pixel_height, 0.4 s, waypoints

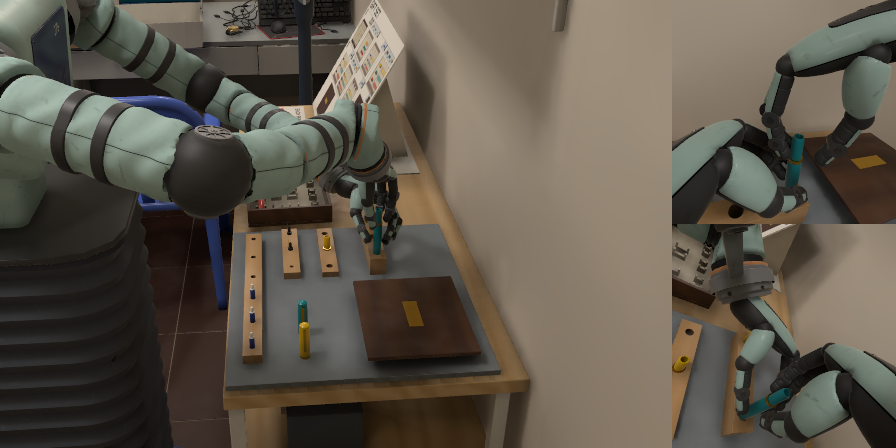R 63 558 1031, 0 100 -2, 53 2 85, 18, tips 12 24 105, 20 55 105, 5 55 105. L 62 594 1037, 7 58 -81, -100 0 -9, 17, tips 12 -25 104, 20 -55 106, 5 -54 105. Base. Camera 661, 0 48 88, 100 0 0

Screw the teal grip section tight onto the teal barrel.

R378219098501405502501t500500500i501500500m500500500 L375235067500500500501t500500500i500500500m500499500 B500500500
